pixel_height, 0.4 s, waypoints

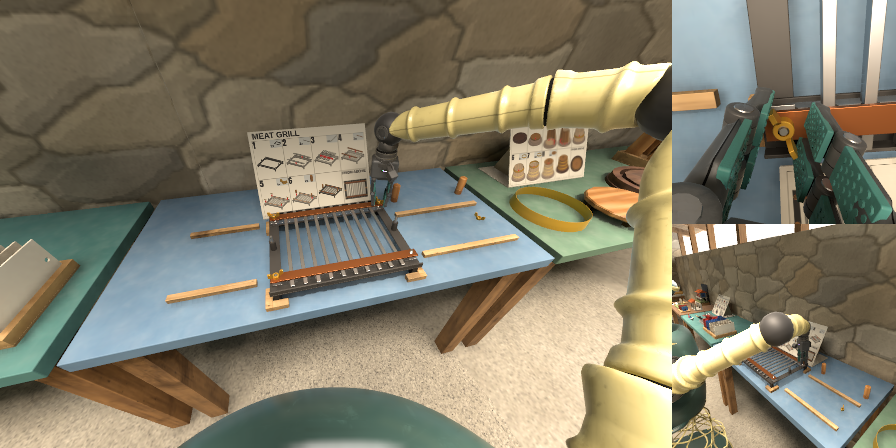R 150 436 646, 0 100 0, -99 0 14, 28. Base. Head 0 41. Camera 522, 0 65 76, 100 0 0

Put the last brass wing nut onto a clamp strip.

R378197087500503500524 B500500500 E499500
